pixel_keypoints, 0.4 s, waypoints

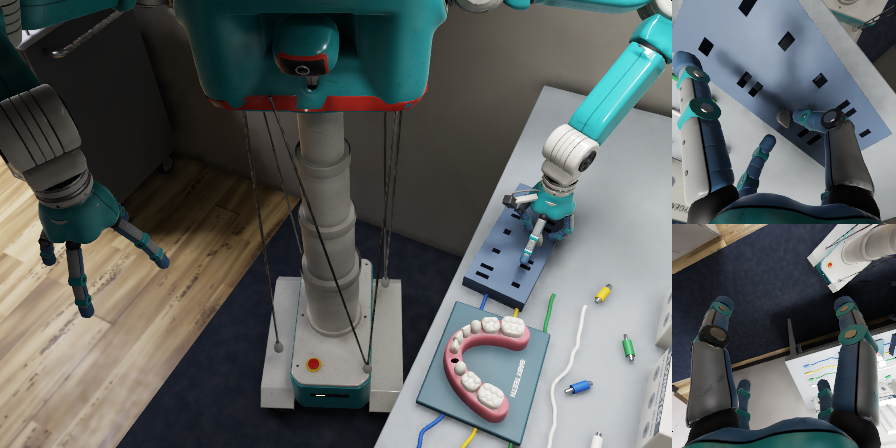R -289 44 740, 3 64 76, 100 2 -6, 126, tips 0 -73 123, 72 0 123, 0 72 123, -72 0 123. L 405 13 1167, 3 65 76, -84 -40 37, 31, tips 0 22 123, 95 0 110, 0 -23 123, -94 0 110. Base. Camera 988, -3 -65 -76

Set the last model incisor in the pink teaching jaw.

Rm500500500 L718454509691507507713521509t500497499i501500499m500503499r498500498 B500500500
